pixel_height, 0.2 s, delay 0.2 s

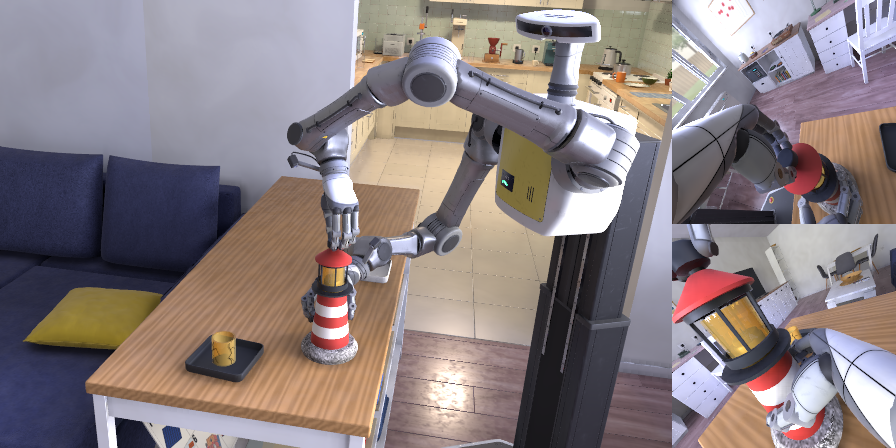R 20 731 1331, 0 47 -88, -100 0 0, 73, tips 11 4 134, 25 92 136, 7 95 136, -11 94 131. L 21 547 1328, 0 100 1, -35 0 94, 23, tips 15 -30 133, 25 -70 135, 7 -69 135, -11 -65 131. Base. Camera 829, 2 36 93, 100 -4 0

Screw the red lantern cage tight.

R329312099500500500485t499519500i499489500m500494500r501496500 L333240282500602500485t493483495i499511497m501506498 B500500500
